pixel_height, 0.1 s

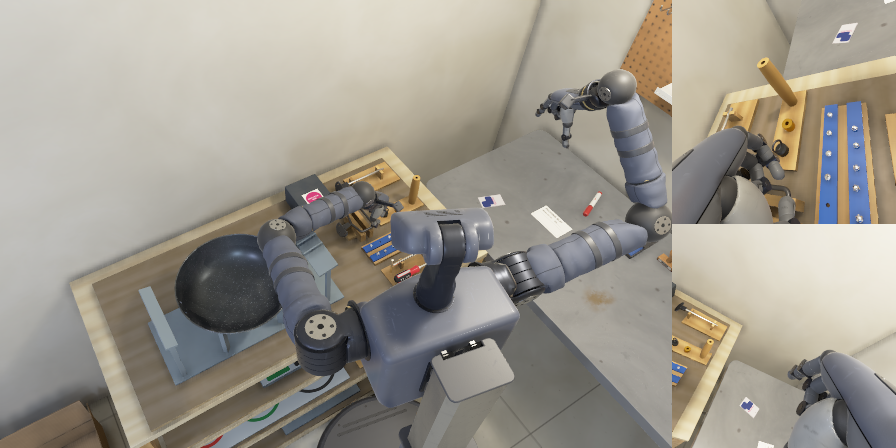R 551 918 1039, 0 100 0, -35 0 94, 72, tips 15 -12 123, 15 106 124, 6 44 74, -10 40 66, -21 39 59. L 161 1357 1090, 5 99 -11, -42 -8 -90, 9, tips 17 -30 106, 18 -64 108, 6 -44 74, -10 -40 66, -21 -39 59. Base. Camera 1478, 1 78 62, 100 -2 0

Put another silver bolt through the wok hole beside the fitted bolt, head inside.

R551126561500500500499t500500500i500500500m500500500r500500500l500500500 L387223093510521502500t500500500i500500500m500501500r500500500l500500500 B500500500
